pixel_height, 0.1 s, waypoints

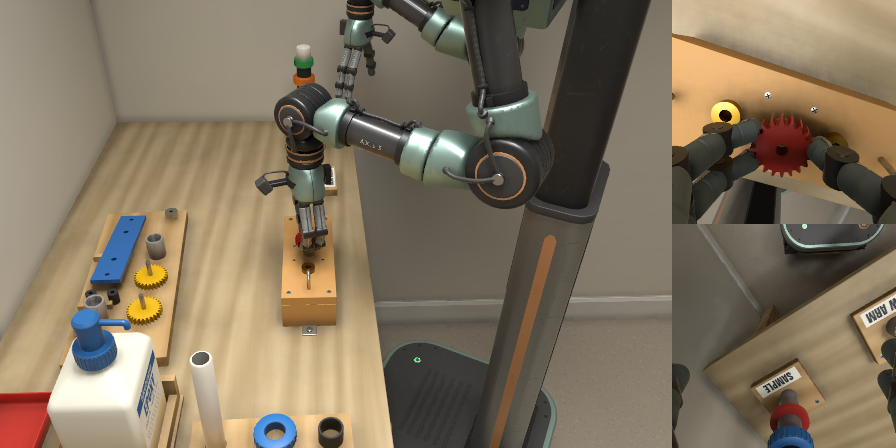R 57 563 1324, 0 100 0, -46 0 -89, 126, tips 0 -75 146, 12 74 147, -12 74 147. L -43 645 850, 0 100 0, -30 1 95, 30, tips 0 24 145, 12 -23 146, -12 -23 146. Base. Camera 751, 1 59 81, 100 -1 0

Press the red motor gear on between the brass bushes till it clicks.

R357080188i500500500m500500500 L306236101500500500486t500476490i500518494m500520493 B500500500
